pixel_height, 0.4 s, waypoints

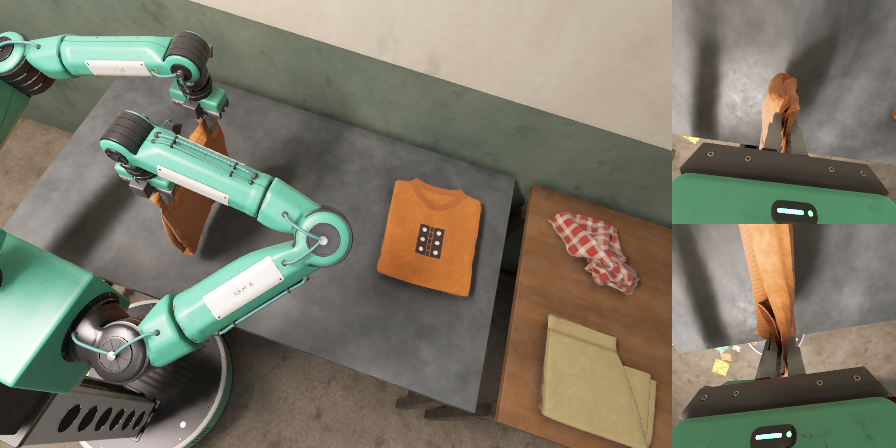R -302 834 440, 0 100 0, 95 0 -31, 10. L -234 836 637, 0 100 0, 95 0 -32, 8. Base. Camera 1175, 7 90 42, 100 -8 0

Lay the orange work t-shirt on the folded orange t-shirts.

R163196342501501500497 L207124339501500500497 B511401499
